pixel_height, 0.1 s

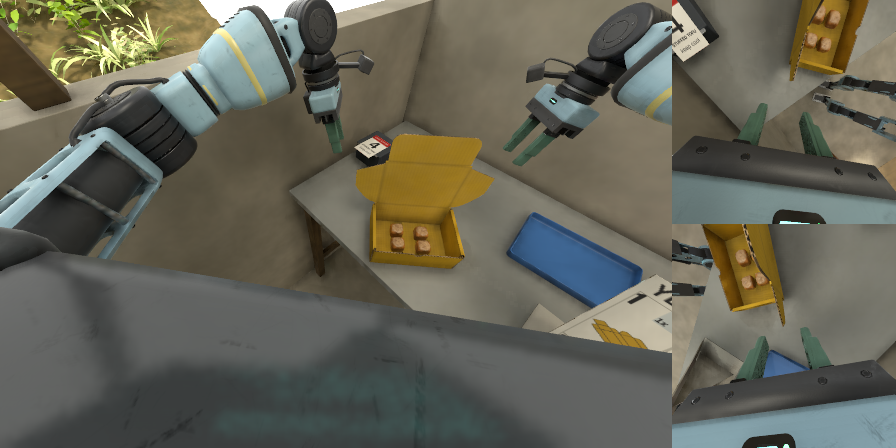R 404 326 416, -25 97 -8, 9 10 99, 46. L 5 325 457, 23 97 -11, -10 -9 -99, 46. Base. Camera 589, 0 83 56, 100 0 0

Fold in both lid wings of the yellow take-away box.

R515152263 L337140264 B496521502
